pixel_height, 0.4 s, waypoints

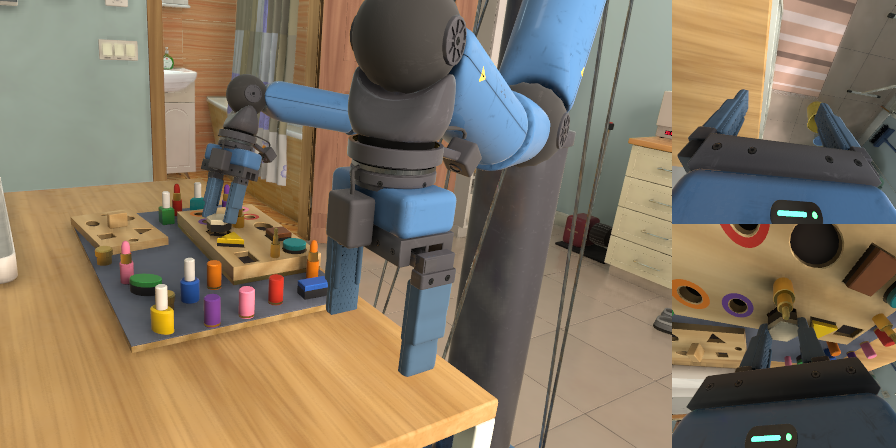R -190 332 981, -16 94 -30, 88 0 -47, 38. L 49 224 407, 0 100 0, 53 0 -85, 94. Base. Camera 409, 2 32 95, 100 -7 0

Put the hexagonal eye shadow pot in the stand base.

R219215075499501501497 L376324185 B500500500
